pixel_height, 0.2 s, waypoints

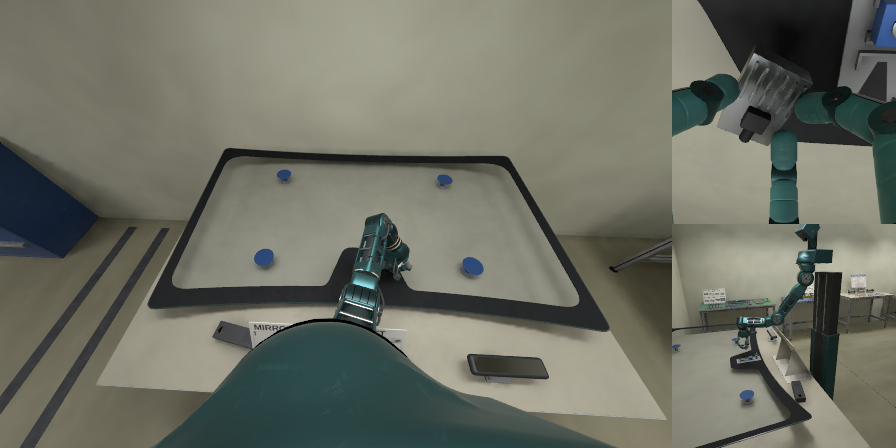R 212 778 406, 10 99 12, -83 2 55, 34, tips 0 -41 152, 15 9 148, -15 9 148. Base. Camera 900, 0 79 61, 100 0 0

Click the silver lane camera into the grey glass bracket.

R374260110490464504485t500539483i496482493m502483495 B500500500
